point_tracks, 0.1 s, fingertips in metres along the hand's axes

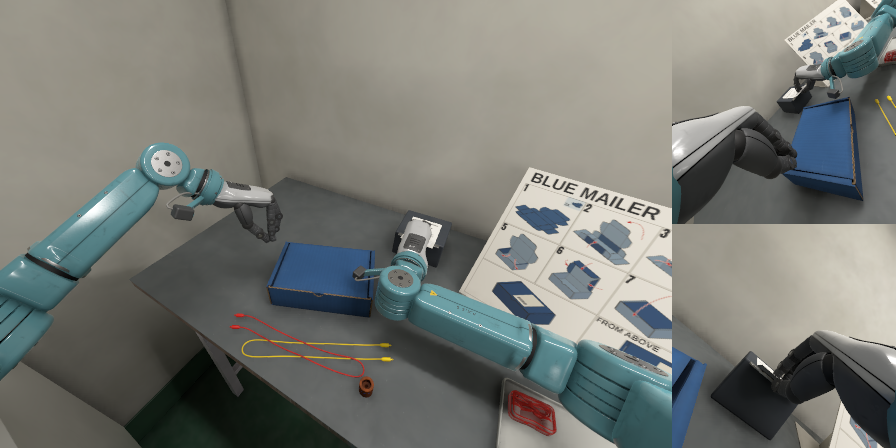R 192 39 637, 35 14 93, 33 -94 1, 0, tips 15 40 123, 21 54 125, 4 55 125. L -136 23 558, 23 80 56, -84 46 -30, 0, tips 14 -38 124, 21 -48 125, 4 -49 125. Base. Head 0 38. Camera 1312, 0 -78 -62
0: (411.3, 234.4, 0.526)
1: (414.4, 243.4, 0.637)
2: (417.2, 235.4, 0.637)
3 thumb: (0.015, 0.040, 0.123)
4 index: (0.021, 0.054, 0.125)
5 middle: (0.004, 0.055, 0.125)
10: (245.0, 183.3, 0.491)
11: (265.0, 236.3, 0.555)
12: (273.7, 231.8, 0.561)
13 thumb: (0.014, -0.038, 0.124)
14 index: (0.021, -0.048, 0.125)
15 middle: (0.004, -0.049, 0.125)
base: (0.000, 0.000, 0.000)
head: (0.000, 0.672)

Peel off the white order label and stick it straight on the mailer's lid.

0: (411.1, 235.2, 0.527)
1: (414.2, 244.4, 0.638)
2: (417.0, 236.5, 0.639)
3 thumb: (0.016, 0.050, 0.119)
4 index: (0.020, 0.042, 0.121)
5 middle: (0.004, 0.049, 0.123)
10: (245.0, 183.4, 0.491)
11: (264.9, 236.3, 0.555)
12: (273.7, 231.8, 0.561)
13 thumb: (0.014, -0.042, 0.123)
14 index: (0.021, -0.050, 0.125)
